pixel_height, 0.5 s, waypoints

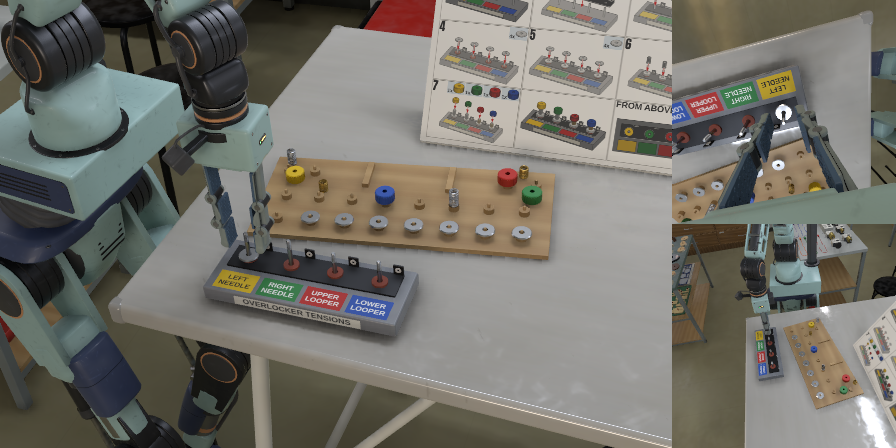R -182 798 974, 0 100 0, -94 0 35, 35. Base. Camera 870, -5 63 77, 100 8 0

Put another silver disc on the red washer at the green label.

R268197095500498500500 B500500500
